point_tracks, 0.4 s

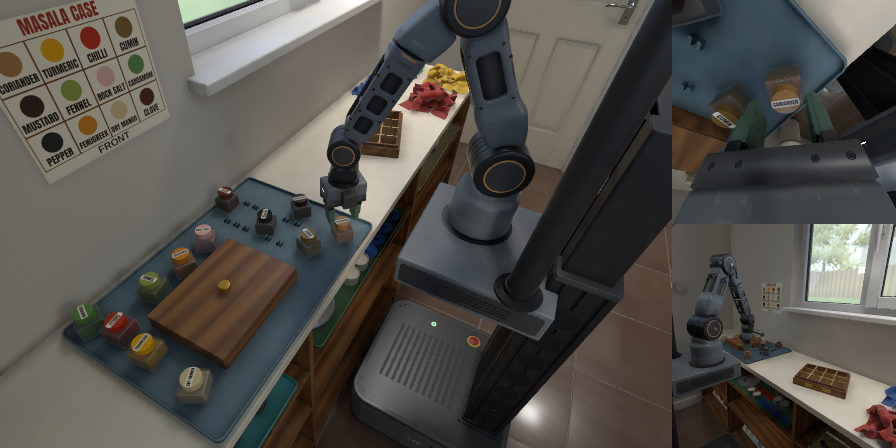R 15 -24 926, -2 72 69, 94 -21 25, 50. Base. Camera 703, 2 -72 -69
0: (342.8, 172.5, 0.843)
1: (327.2, 216.2, 0.917)
2: (354.6, 210.2, 0.934)
base: (0.000, 0.000, 0.000)

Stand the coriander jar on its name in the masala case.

0: (343.5, 176.7, 0.851)
1: (328.6, 219.5, 0.925)
2: (354.6, 213.8, 0.942)
